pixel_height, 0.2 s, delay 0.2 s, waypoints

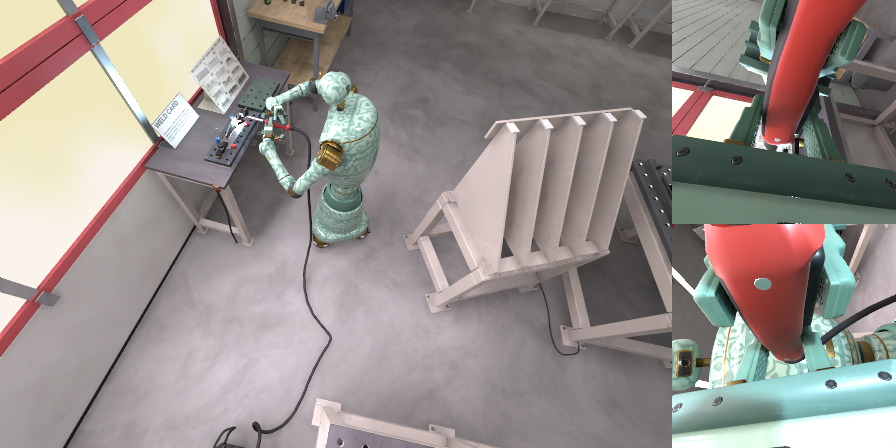R -215 1214 1321, 39 -1 -92, -12 99 -6, 34. L -289 1216 1347, 0 0 100, 0 100 0, 43. Base. Camera 1351, 7 87 48, 100 -8 0

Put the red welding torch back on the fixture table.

R283125138499500500466 L271122136500500500519 B500500500
